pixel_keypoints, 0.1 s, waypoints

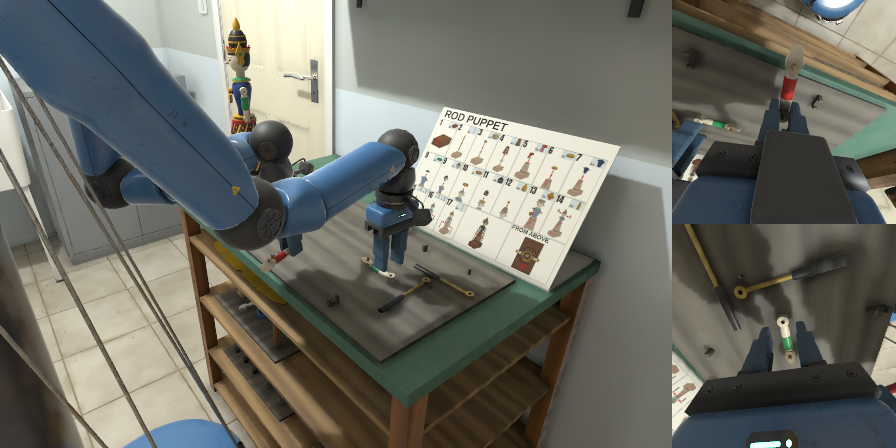R 105 70 893, -1 89 45, -79 28 -55, 34. L -90 44 908, 10 83 55, -75 -30 59, 16. Base. Camera 520, 0 -89 -45

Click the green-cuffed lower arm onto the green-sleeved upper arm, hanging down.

R555480507 L444454500451529495458534505 B500500500
